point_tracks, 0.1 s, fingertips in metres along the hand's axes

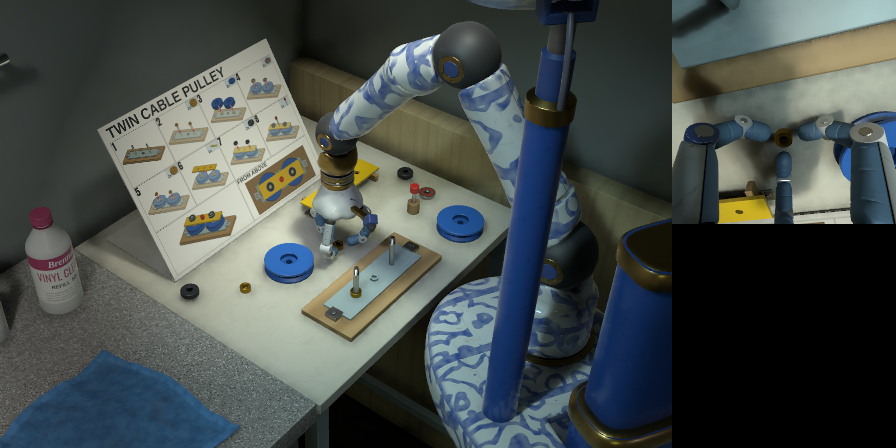R 4 41 1741, 1 78 63, -99 11 -13, 33, tips 0 -25 132, 21 12 132, -21 12 132. Base. Camera 1130, 0 -78 -63
0: (336.6, 193.8, 1.666)
1: (351.0, 243.4, 1.745)
2: (323.0, 246.7, 1.738)
3 thumb: (0.000, -0.025, 0.132)
4 index: (0.021, 0.012, 0.132)
5 middle: (-0.021, 0.012, 0.132)
base: (0.000, 0.000, 0.000)

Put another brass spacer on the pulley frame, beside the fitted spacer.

0: (336.6, 195.7, 1.668)
1: (350.9, 245.1, 1.747)
2: (322.9, 248.4, 1.740)
3 thumb: (0.000, -0.024, 0.132)
